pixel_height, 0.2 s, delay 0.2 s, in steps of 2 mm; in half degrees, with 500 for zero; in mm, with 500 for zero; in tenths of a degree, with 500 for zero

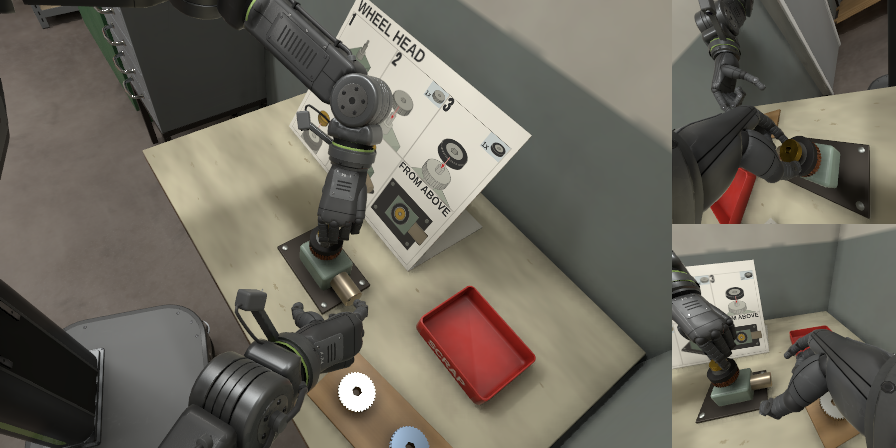R 37 515 223, -7 71 70, 100 0 10, 45, tips 12 0 104, 13 79 105, 5 37 62, -8 34 55, -18 33 50. L 38 540 359, 0 100 2, 18 -2 98, 17, tips 13 -19 104, 13 -60 105, 6 -37 62, -8 -34 55, -18 -33 50. Base. Camera 1458, 7 82 57, 100 -9 0

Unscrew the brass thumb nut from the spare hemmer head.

R328306471500500500499t500500500i500500500m500500499r500500499l501500499 L327231459499495500483t502486496i502515496m500500497r500500497l500500498 B500500500
